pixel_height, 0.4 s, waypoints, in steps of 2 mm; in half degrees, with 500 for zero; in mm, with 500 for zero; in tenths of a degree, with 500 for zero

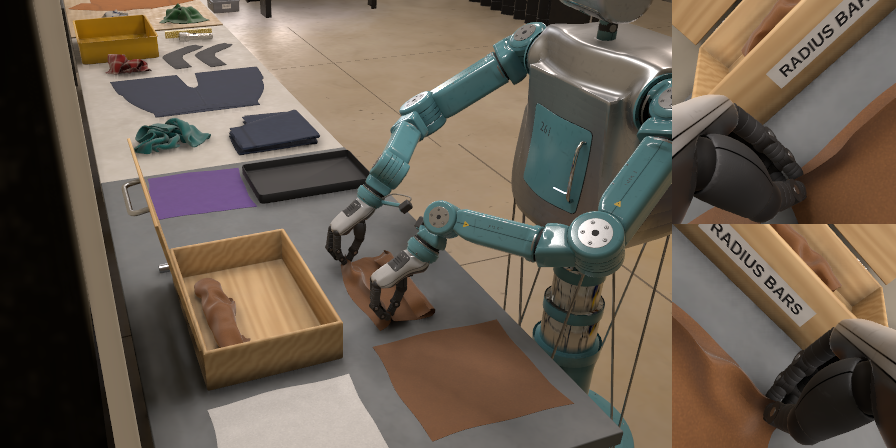R 23 856 1388, -1 100 0, -93 -1 -37, 0, tips 15 43 123, 20 56 124, 5 54 124. L 103 857 1186, -2 100 -1, 92 2 40, 0, tips 15 -40 123, 21 -55 125, 4 -53 124. Base. Camera 1736, 0 48 87, 100 0 0

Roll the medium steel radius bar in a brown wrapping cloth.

R352248450500502500501t501512495i500490496m500497499 L393300450500505500500t501485494i499510496m500503499 B500500500
